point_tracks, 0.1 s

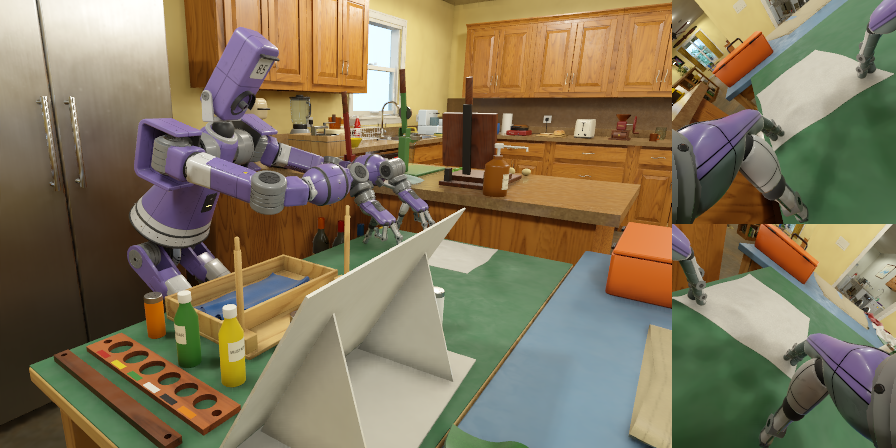R 139 63 1342, -4 96 28, 78 20 -59, 96, tips 15 -12 123, 24 106 124, 7 106 125, -10 40 66. L 258 23 1495, -4 96 29, -78 -21 58, 96, tips 15 12 123, 24 -106 124, 7 -108 125, -10 -41 66. Base. Camera 424, 1 -97 -26
0: (383.6, 205.4, 1.308)
1: (365.2, 239.5, 1.377)
2: (397.5, 248.4, 1.308)
3: (0.015, -0.012, 0.123)
4: (0.024, 0.106, 0.124)
5: (0.007, 0.106, 0.125)
6: (-0.010, 0.040, 0.066)
10: (414.6, 195.1, 1.461)
11: (396.5, 226.2, 1.529)
12: (427.0, 233.6, 1.461)
13: (0.015, 0.012, 0.123)
14: (0.024, -0.106, 0.124)
15: (0.007, -0.108, 0.125)
16: (-0.010, -0.041, 0.066)
base: (0.000, 0.000, 0.000)

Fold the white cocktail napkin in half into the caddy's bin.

0: (379.8, 205.8, 1.317)
1: (362.1, 239.4, 1.384)
2: (391.7, 248.3, 1.321)
3: (0.015, -0.012, 0.122)
4: (0.024, 0.106, 0.123)
5: (0.006, 0.097, 0.127)
10: (411.0, 195.8, 1.470)
11: (392.6, 226.3, 1.539)
12: (422.6, 234.2, 1.472)
15: (0.006, -0.098, 0.126)
16: (-0.010, -0.040, 0.066)
